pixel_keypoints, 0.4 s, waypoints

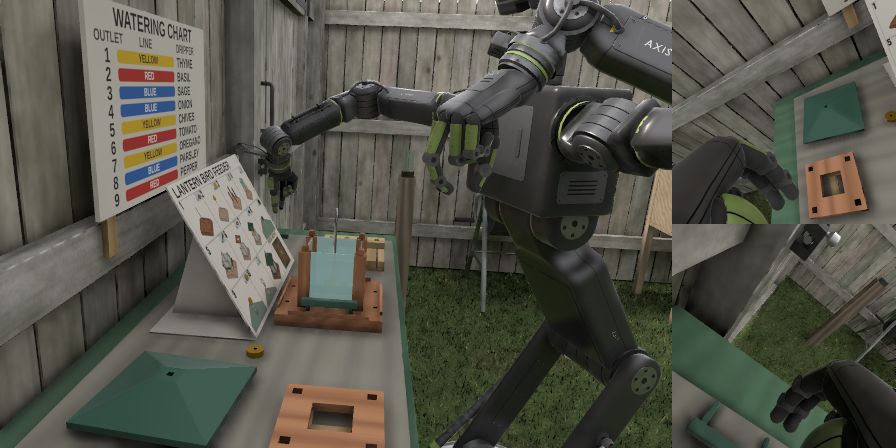R -169 -50 1486, -5 97 26, 9 -25 96, 28, tips 15 25 124, 23 68 125, 7 69 125, -10 40 66, -22 39 60. L 153 -52 643, -4 96 27, 96 -3 28, 26, tips 15 -26 124, 24 -67 125, 6 -67 125, -10 -40 66, -21 -39 60. Base. Camera 1271, 4 -96 -26

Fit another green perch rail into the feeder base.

R441451513438514514442508513t500500500i500500500m500500500r500500500l500500500 L633286500640435501603436499t500501500i500499500m500499500r500500500l500500500 B500500500
